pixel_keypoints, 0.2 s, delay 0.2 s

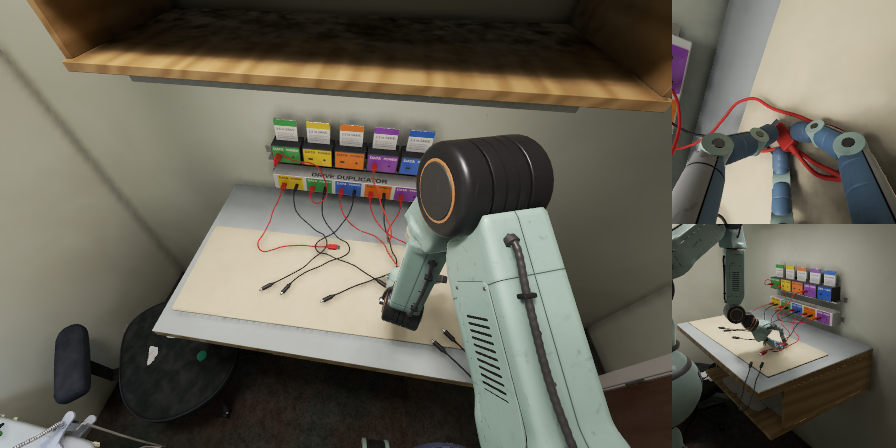R 206 139 812, 27 -14 95, -23 95 20, 17, tips 0 -15 146, 15 7 147, -16 6 147. Base. Head 8 50. Camera 1554, 0 -64 -76

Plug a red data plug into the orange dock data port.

R567591504571563504568576502t500523486i469484479m531485479 B500500500
